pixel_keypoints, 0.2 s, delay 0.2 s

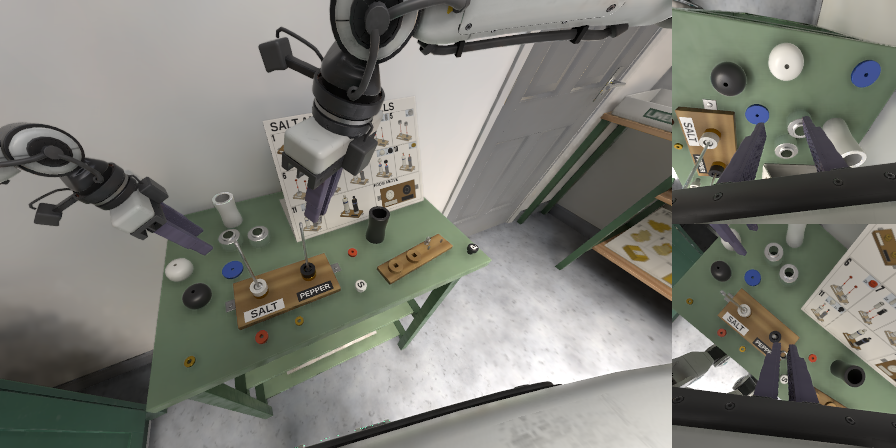R -33 -23 374, -23 54 81, 57 -60 56, 11. L -302 34 496, 27 49 83, -63 -56 54, 55. Base. Camera 469, 0 -69 -72

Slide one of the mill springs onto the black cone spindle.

R475385459459482473469469467 L312477500359507500369537500 B500500500
